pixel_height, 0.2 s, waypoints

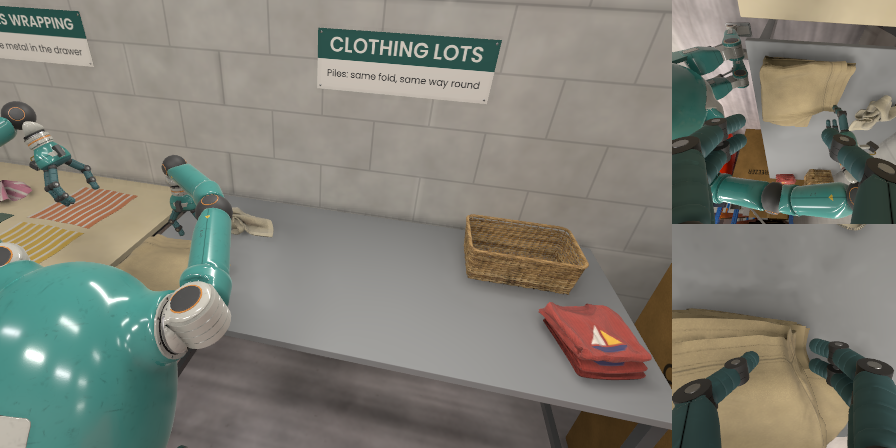R -457 732 1115, 8 100 -3, 99 -8 -7, 52, tips 0 -35 145, 12 34 147, -12 34 147. L -695 528 988, 48 87 -11, 22 0 98, 79, tips 0 49 145, 12 -47 146, -12 -48 146. Base. Camera 828, 2 52 85, 100 -4 0

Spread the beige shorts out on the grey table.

R190236076500498498501t500500500i500500500m500500500 L080191300500500500501t500500500i500500500m500500500
